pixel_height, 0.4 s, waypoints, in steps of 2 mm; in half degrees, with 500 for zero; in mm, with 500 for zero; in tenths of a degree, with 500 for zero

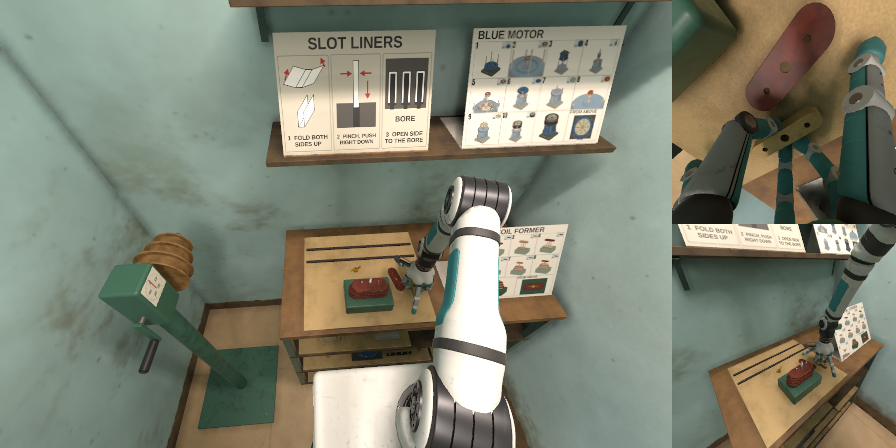R 317 976 543, 0 100 0, 100 0 8, 20, tips 0 -18 146, 107 -34 135, 9 15 146, -9 15 146, -109 -36 132. Base. Camera 1805, 0 74 67, 100 0 0

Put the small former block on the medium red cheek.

R414281431501490500484t500516490i494502504m496489494r505487494l509503507 B500500500
